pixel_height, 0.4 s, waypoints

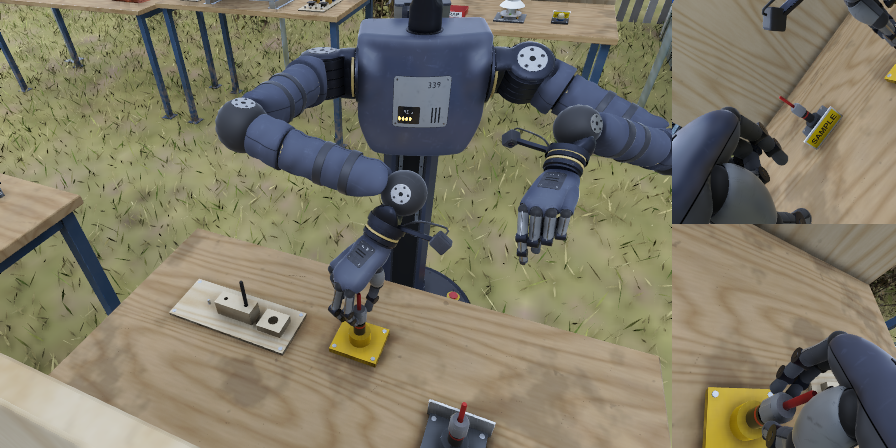R 16 614 506, 0 100 -1, -80 0 -60, 24, tips 14 27 124, 23 65 125, 5 66 125, -10 43 56, -22 42 51. L 299 521 546, -5 93 -36, 64 31 70, 28, tips 15 -17 125, 15 -76 125, 6 -43 74, -10 -40 66, -21 -39 59. Base. Camera 705, -3 64 77, 100 4 0

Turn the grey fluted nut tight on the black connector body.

R359310091501398501508t500497500i500504500m500503500r500498504l500499504 L529250184t500501500i500500500m500499499r500500500l500500500
